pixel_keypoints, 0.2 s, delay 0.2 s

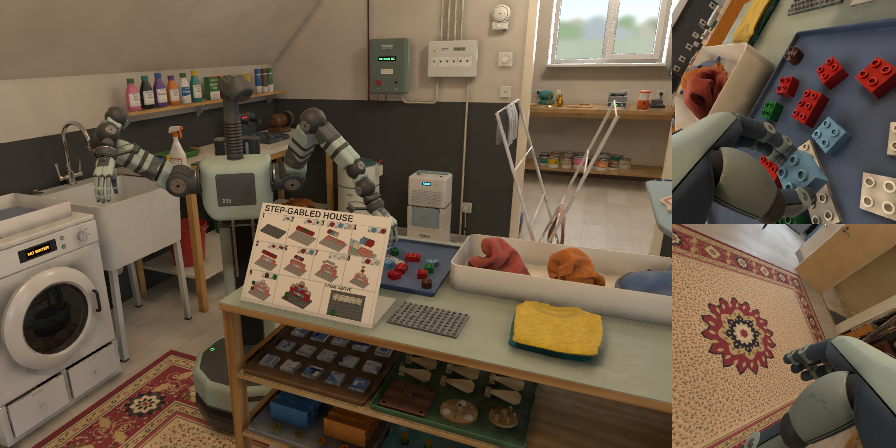R -698 -90 1635, 2 95 32, 11 31 -94, 81, tips 13 -10 103, 18 89 104, 3 90 105, -11 90 102. L 170 64 1800, 2 94 33, -76 -20 62, 26, tips 13 -19 104, 20 -57 105, 5 -58 105, -8 -36 47. Base. Camera 701, -2 -95 -31

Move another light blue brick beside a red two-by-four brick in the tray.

R270398500281449500271462500 L519482481517531480523535483t502480494i499510497m499510496r500500500 B500500500
